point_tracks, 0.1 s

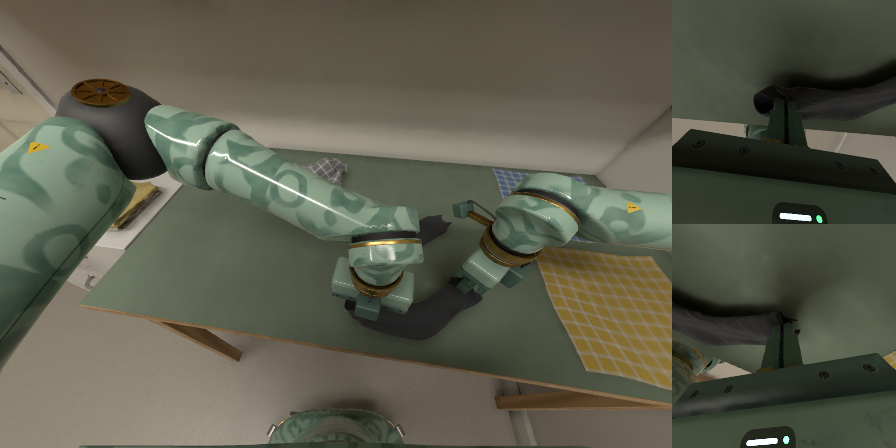R 253 118 435, 0 65 76, 78 -48 41, 2. L 53 152 405, 1 65 76, 97 19 -17, 2. Base. Head 0 50. Camera 1253, 0 -64 -77
0: (500.1, 249.0, 0.344)
1: (462.0, 287.1, 0.430)
2: (468.2, 280.3, 0.439)
10: (372.5, 275.8, 0.313)
11: (370.7, 308.6, 0.403)
12: (358.5, 305.4, 0.407)
base: (0.000, 0.000, 0.000)
head: (0.000, 0.874)

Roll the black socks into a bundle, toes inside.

0: (501.3, 237.2, 0.341)
1: (463.0, 277.6, 0.428)
2: (468.8, 271.6, 0.437)
10: (371.8, 260.4, 0.314)
11: (370.2, 297.1, 0.402)
12: (359.2, 294.3, 0.406)
